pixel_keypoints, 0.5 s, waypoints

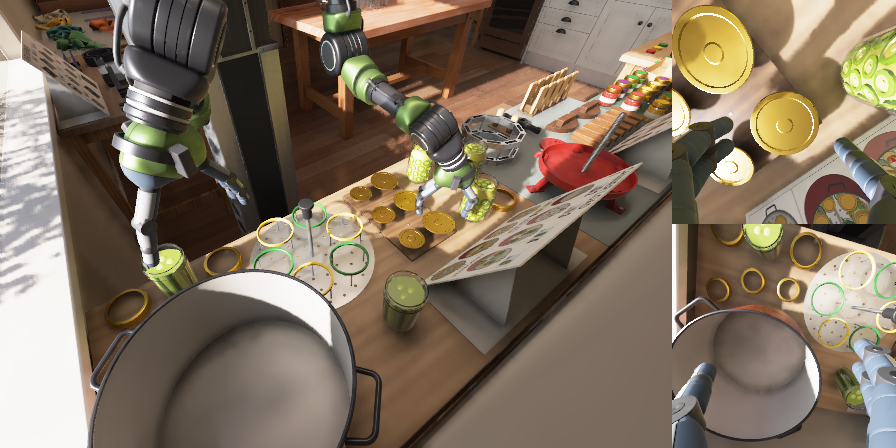R -192 -3 430, 1 68 73, 58 -60 55, 126, tips 0 -75 146, 12 74 147, -12 74 147. L 275 -37 798, 1 68 73, 98 13 -14, 96, tips 0 57 146, 12 -56 147, -12 -56 147. Base. Camera 641, -2 -68 -73

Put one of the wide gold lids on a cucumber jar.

R326385500t500500500i500500500m500500500 L618422499627481499584474498t500500499i500501500m500501500 B500500500
